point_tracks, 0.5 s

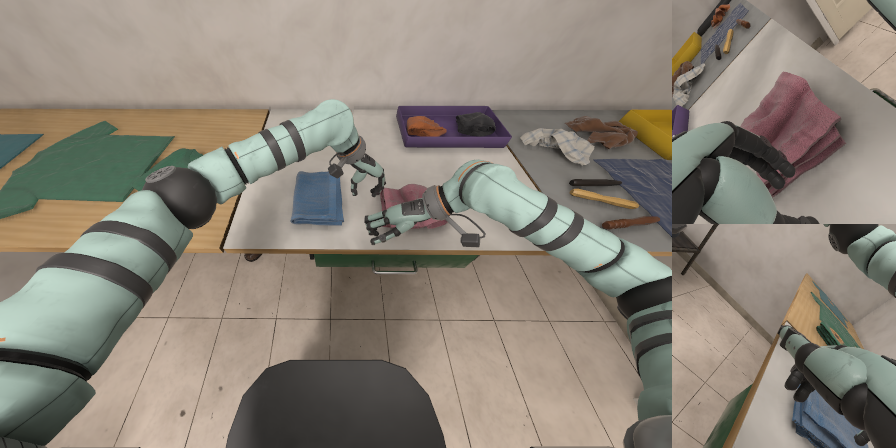R 113 27 498, -17 56 81, -98 -19 -8, 0, tips 54 80 67, 19 68 88, 4 71 93. L 74 -82 575, -10 59 80, -99 3 -15, 36, tips 13 -15 104, 18 -64 105, 3 -63 105. Base. Head 0 45. Camera 1327, 0 -58 -81
0: (410.0, 200.7, 0.400)
1: (390.3, 236.1, 0.498)
2: (381.6, 234.4, 0.497)
3: (0.054, 0.080, 0.067)
4: (0.019, 0.068, 0.088)
5: (0.004, 0.071, 0.093)
10: (375.5, 151.8, 0.478)
11: (353.2, 191.3, 0.570)
12: (374.3, 191.1, 0.579)
13: (0.013, -0.015, 0.104)
14: (0.018, -0.064, 0.105)
15: (0.003, -0.063, 0.105)
base: (0.000, 0.000, 0.000)
head: (-0.001, 0.787)

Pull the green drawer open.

0: (407.2, 200.6, 0.399)
1: (388.2, 236.0, 0.498)
2: (379.5, 234.4, 0.496)
3: (0.053, 0.081, 0.066)
4: (0.019, 0.067, 0.089)
5: (0.004, 0.070, 0.093)
10: (373.1, 151.7, 0.478)
11: (351.3, 191.3, 0.570)
12: (372.5, 191.0, 0.578)
base: (-0.003, 0.075, 0.000)
head: (-0.002, 0.788)
